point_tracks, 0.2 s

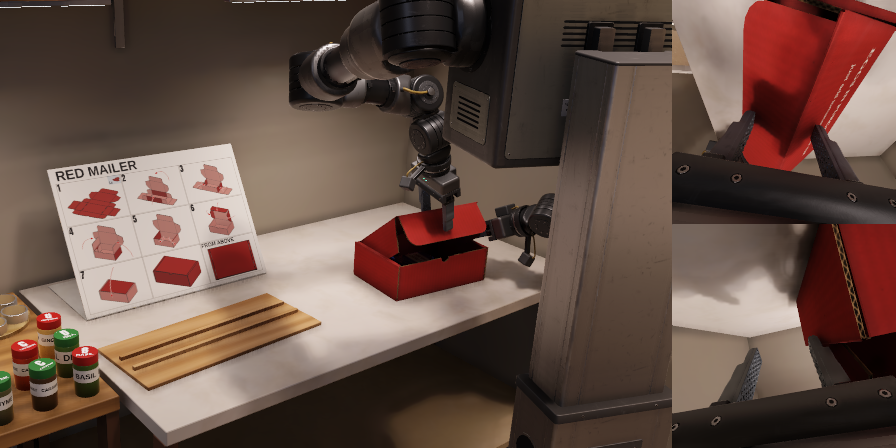R 331 20 1924, -59 18 78, -76 18 -62, 56. L 216 -16 1774, 11 79 60, -52 -46 72, 67. Base. Camera 741, 5 -94 -34
0: (517.2, 222.2, 1.830)
1: (488.3, 228.5, 1.948)
2: (466.8, 234.6, 1.901)
10: (433.6, 168.7, 1.702)
11: (423.7, 206.3, 1.805)
12: (448.4, 224.9, 1.743)
base: (0.000, 0.000, 0.000)

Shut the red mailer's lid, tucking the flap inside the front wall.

0: (517.0, 222.2, 1.830)
1: (488.2, 228.5, 1.947)
2: (466.6, 234.8, 1.900)
10: (438.5, 176.4, 1.693)
11: (425.0, 207.6, 1.803)
12: (447.1, 230.3, 1.750)
